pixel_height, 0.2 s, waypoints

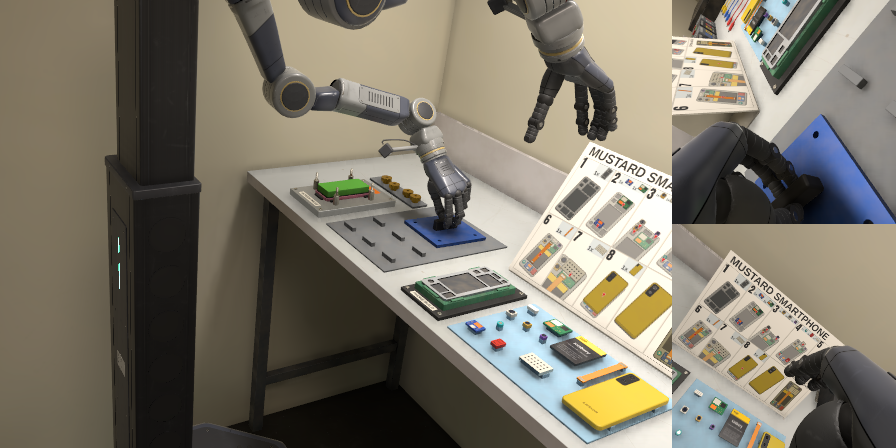R 360 299 1038, 0 100 0, 86 0 52, 96, tips 15 -12 123, 21 106 124, 4 106 125, -13 107 122, -28 104 102. L 311 650 1478, 23 97 9, -46 3 89, 9, tips 15 -34 124, 24 -58 125, 6 -58 125, -10 -40 63, -21 -39 57. Base. Camera 679, 4 42 91, 99 -10 0

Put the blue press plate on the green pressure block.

R559130381500500500500 L446199075500500500491t502482494i498509497m500509496r500500496l500500496 B501500500
